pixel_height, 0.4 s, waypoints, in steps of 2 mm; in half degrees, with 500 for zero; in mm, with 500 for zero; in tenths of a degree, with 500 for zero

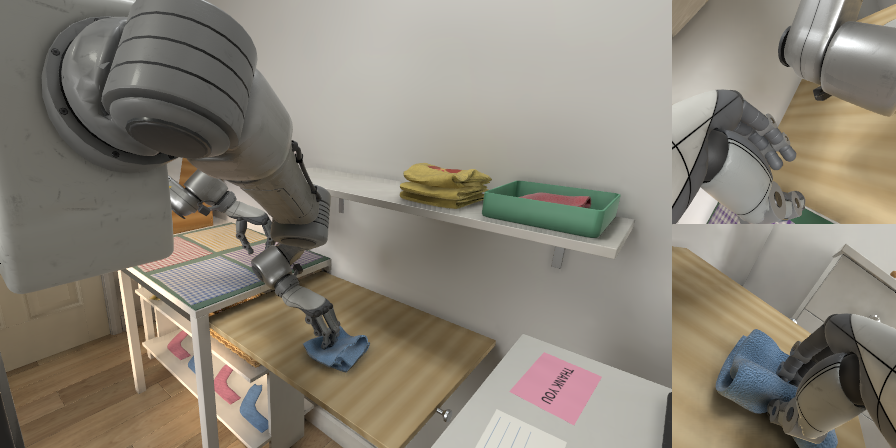R -11 546 833, 29 95 -13, 75 -30 -59, 8, tips 17 42 132, 24 66 135, 7 68 135, -11 65 132. L -211 388 1034, 12 98 13, -99 14 -10, 31, tips 15 -27 134, 25 -75 136, 7 -75 135, -12 -75 131. Base. Camera 1299, 1 29 96, 100 -2 0

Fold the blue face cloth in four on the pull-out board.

R329330391502501503492t501513495i499491497m500494498r500497499 L258248455t500499500i500500500m500501500 B500500500
